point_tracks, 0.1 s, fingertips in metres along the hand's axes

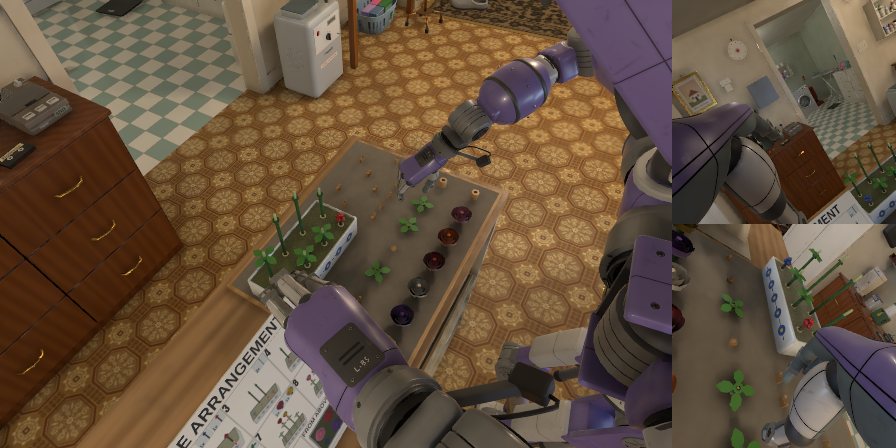R 188 -75 1068, -1 48 88, -93 32 -18, 32, tips 15 14 124, 15 79 125, 7 43 75, -10 40 66. L -8 103 440, -17 22 96, 63 78 -6, 96, tips 15 12 123, 21 -106 124, 4 -106 125, -13 -107 122. Base. Camera 909, -7 -62 -78
0: (421.3, 162.2, 0.963)
1: (422.1, 188.6, 1.073)
2: (402.8, 195.3, 1.063)
3 thumb: (0.015, 0.014, 0.124)
4 index: (0.015, 0.079, 0.125)
5 middle: (0.007, 0.043, 0.075)
6 ring: (-0.010, 0.040, 0.066)
10: (352.7, 326.8, 0.324)
11: (364.0, 371.8, 0.436)
12: (291.2, 280.1, 0.443)
13 thumb: (0.015, 0.012, 0.123)
14 index: (0.021, -0.106, 0.124)
15 middle: (0.004, -0.106, 0.125)
16 ring: (-0.013, -0.107, 0.122)
base: (0.000, 0.000, 0.000)

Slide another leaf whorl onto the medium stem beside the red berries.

0: (430.4, 162.5, 1.002)
1: (430.5, 188.1, 1.112)
2: (412.0, 194.8, 1.102)
3 thumb: (0.016, 0.014, 0.124)
5 middle: (0.007, 0.043, 0.074)
10: (352.6, 326.6, 0.324)
11: (363.9, 371.8, 0.436)
12: (291.1, 280.2, 0.443)
